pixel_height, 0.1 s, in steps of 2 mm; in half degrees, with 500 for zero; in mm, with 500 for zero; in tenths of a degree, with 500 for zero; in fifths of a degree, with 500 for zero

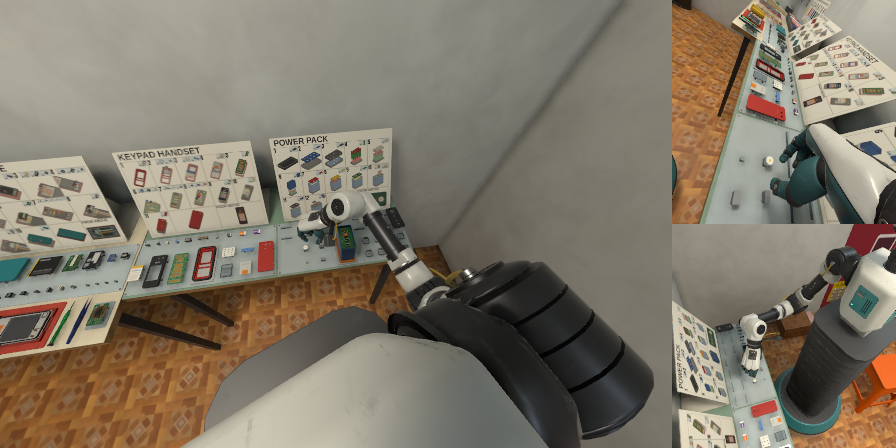R -80 640 384, -2 100 0, -97 -2 25, 13, tips 15 27 125, 16 66 126, 7 44 75, -10 40 66, -21 39 59. Base. Head -29 54. Camera 1506, 0 82 58, 100 0 0

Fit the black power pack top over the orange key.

R304242423500512498501t500500500i500500500r500500500l500500500 B500500500 E501500
